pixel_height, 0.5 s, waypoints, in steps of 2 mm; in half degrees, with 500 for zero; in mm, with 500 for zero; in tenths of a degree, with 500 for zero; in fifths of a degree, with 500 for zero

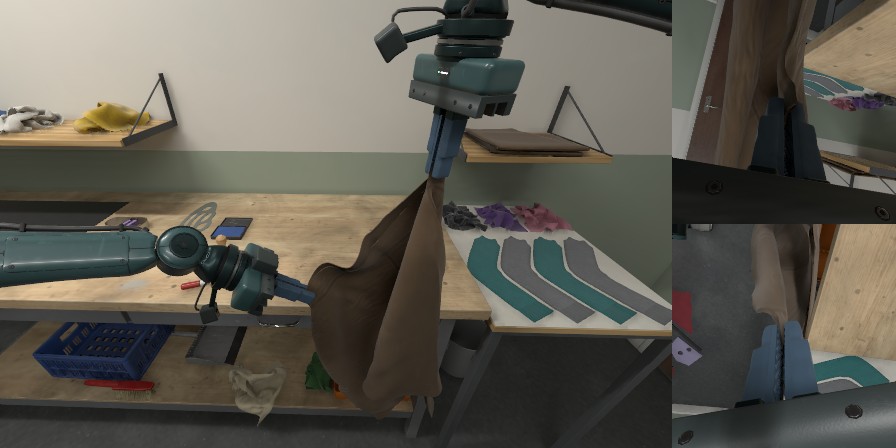R 132 121 340, -2 100 6, -38 -6 92, 4. L -52 355 343, 81 56 15, -19 1 98, 3. Base. Head 0 32. Camera 1210, 0 52 85, 100 0 0

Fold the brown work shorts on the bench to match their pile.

R450183531499514499502 L285281441492516522497 B501500500
